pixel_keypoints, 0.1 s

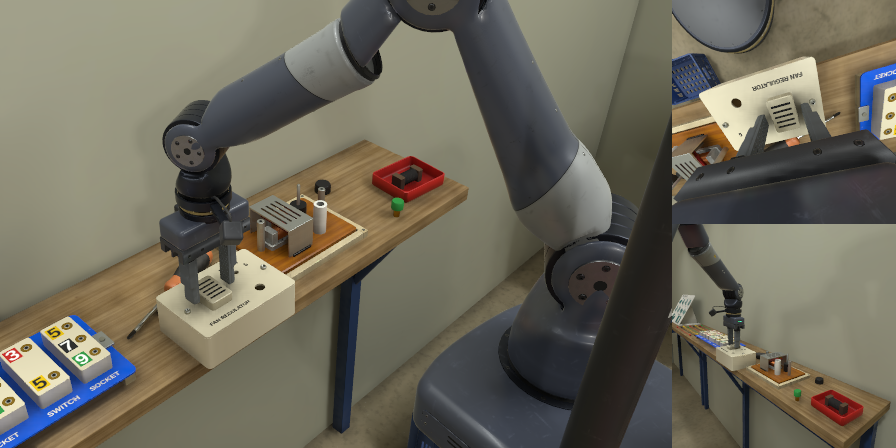R -171 80 991, -4 82 57, -67 40 -62, 50. Base. Camera 720, 4 -82 -57

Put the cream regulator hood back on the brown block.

R370485505394577504355611505 B500500500
